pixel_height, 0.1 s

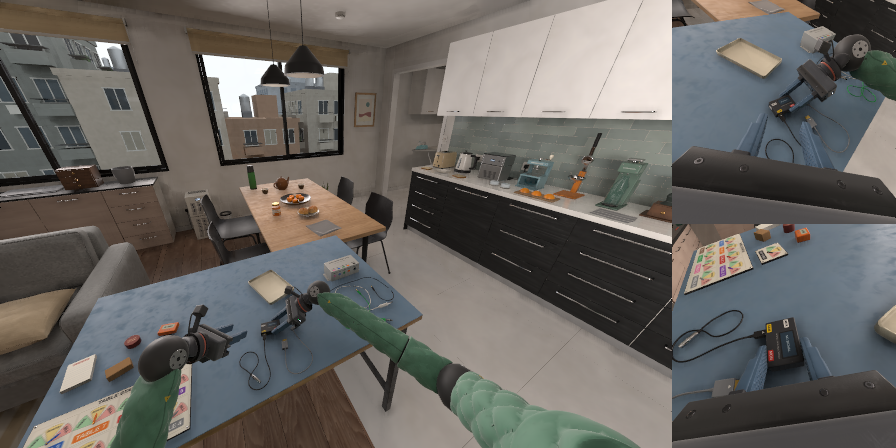R -229 725 587, -79 56 -24, -29 0 96, 45. L -304 599 463, 33 57 75, 92 0 -40, 45. Camera 744, 0 45 89, 100 0 0

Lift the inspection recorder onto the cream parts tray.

R274324018500500500490 L235330144
